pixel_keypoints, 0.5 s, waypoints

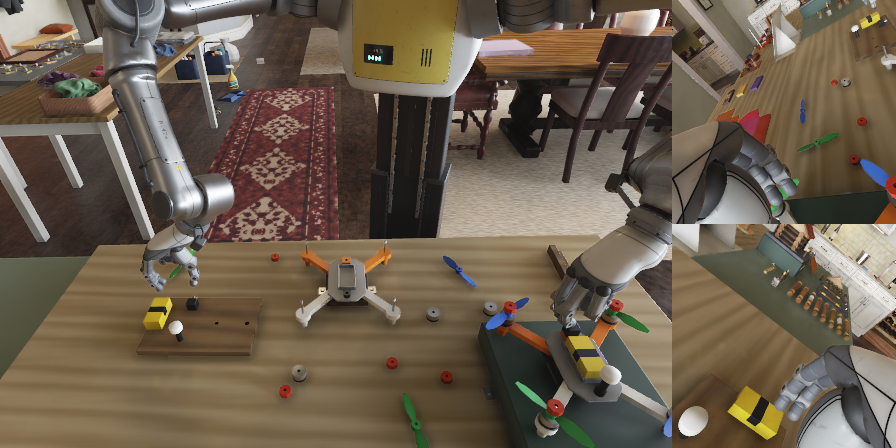R -339 123 863, 3 80 60, -100 2 2, 53, tips 13 16 134, 26 85 135, 7 85 136, -11 44 71. L 374 132 633, 3 81 59, 88 -30 37, 31, tips 15 -27 134, 25 -74 135, 7 -74 135, -11 -44 71. Base. Camera 1532, -3 -80 -59

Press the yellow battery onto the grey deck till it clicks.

R297543513330606511301607512t500500500i500500500m500500500r500500500 L765537500t500501500i500501500m500499500r500500499 B500500500
